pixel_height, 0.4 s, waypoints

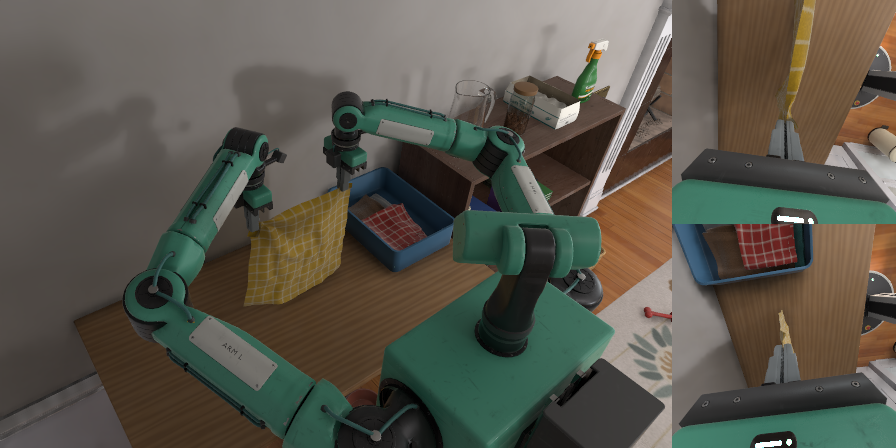R 49 834 1095, 0 100 1, 62 1 -78, 2. L -157 831 931, 0 100 0, 62 0 -79, 2. Base. Camera 1158, 3 66 75, 100 -4 0

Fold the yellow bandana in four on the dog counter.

R348192314500500500501 L258233318500500500501 B500500500
